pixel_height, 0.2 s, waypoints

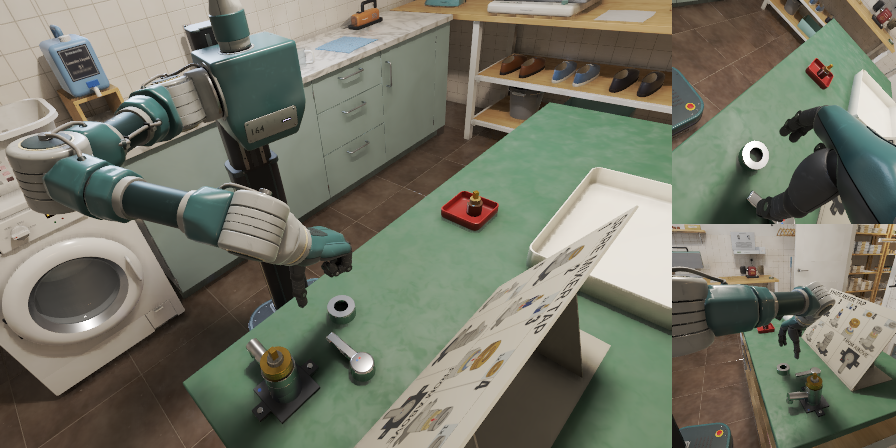R -84 472 452, -2 100 0, 60 1 80, 79, tips 15 -1 125, 24 93 126, 6 94 126, -10 40 66, -22 39 59. Camera 602, -8 62 78, 99 12 0

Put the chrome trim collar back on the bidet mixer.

R333276107501511499499t500501500i500500500m500500500r500500499l500500500
